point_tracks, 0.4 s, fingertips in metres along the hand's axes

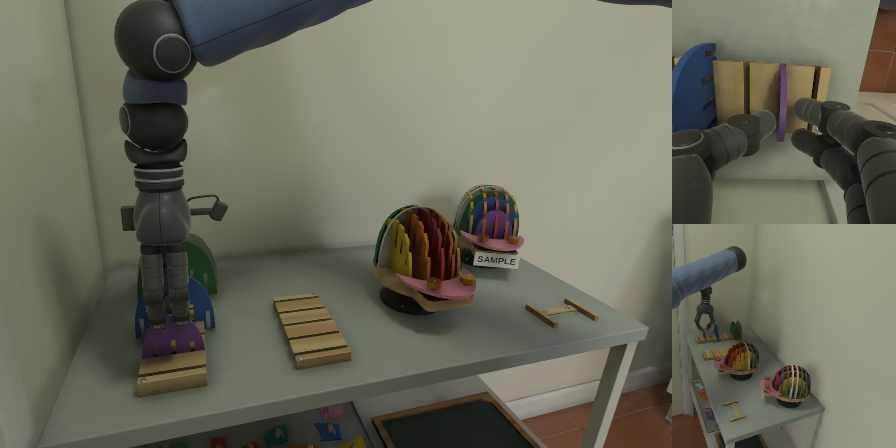R -239 122 589, -3 96 28, 33 27 -91, 14, tips 0 -19 177, 15 18 178, -15 18 178. Camera 1216, 5 -95 -32
0: (163.1, 227.6, 0.556)
1: (170.6, 301.8, 0.605)
2: (169.6, 312.6, 0.574)
3 thumb: (0.000, -0.019, 0.177)
4 index: (0.015, 0.018, 0.178)
5 middle: (-0.015, 0.018, 0.178)

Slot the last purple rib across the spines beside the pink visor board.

0: (163.9, 232.3, 0.559)
1: (171.1, 305.8, 0.608)
2: (170.2, 316.6, 0.577)
3 thumb: (0.000, -0.018, 0.177)
4 index: (0.015, 0.017, 0.178)
